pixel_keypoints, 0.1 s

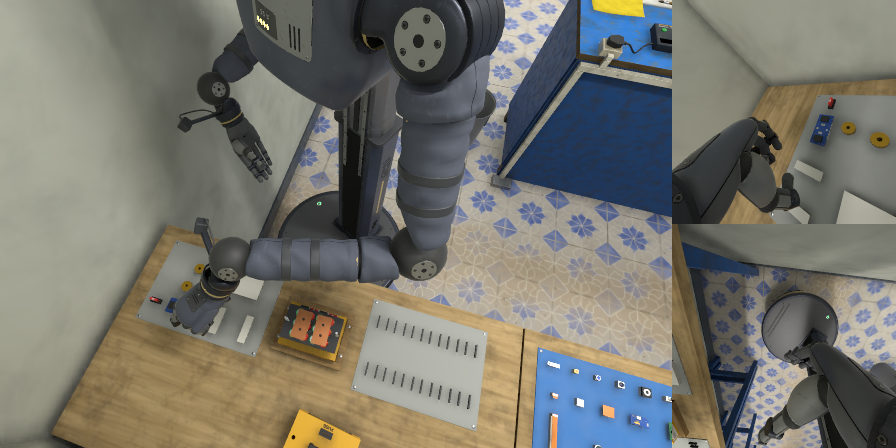R -193 -135 929, 62 79 3, -20 13 97, 96, tips 15 -12 123, 21 106 124, 4 106 125, -13 107 122, -28 104 102. L -270 183 752, -1 44 90, 83 -50 25, 22, tips 16 -21 107, 17 -73 107, 6 -44 74, -10 -40 66, -22 -40 59. Base. Camera 847, -1 -44 -90

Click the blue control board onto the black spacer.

R396366500 L330599534362611532344635524t500500500i500500500m500500499r500500500l500500499 B500500500
